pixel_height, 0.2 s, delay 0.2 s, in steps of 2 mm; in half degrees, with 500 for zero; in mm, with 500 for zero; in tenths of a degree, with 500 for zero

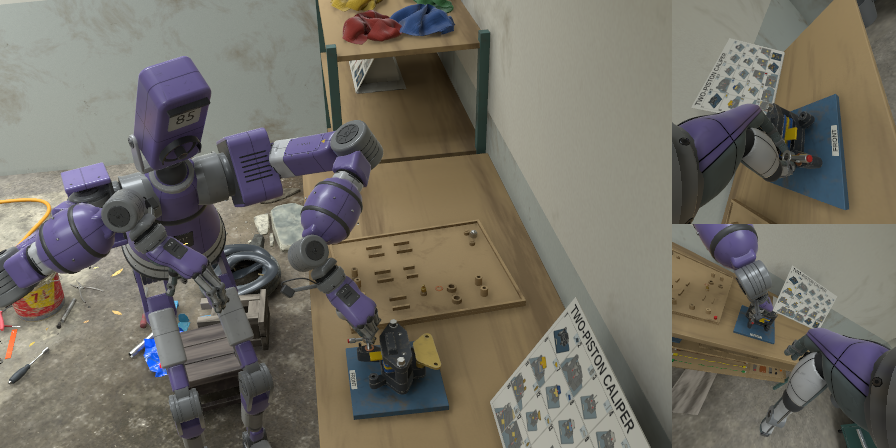R -343 925 1170, 1 100 0, 95 -1 -32, 96, tips 15 -12 123, 21 106 124, 4 106 125, -13 107 122. L -17 1095 1213, 27 94 20, -64 2 77, 7, tips 15 -31 124, 15 -61 125, 7 -45 63, -10 -43 56. Base. Camera 2014, -4 55 83, 100 7 0

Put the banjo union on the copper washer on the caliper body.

R196294545 L366340452500500500493t500491498i502511497m500500500r500500500
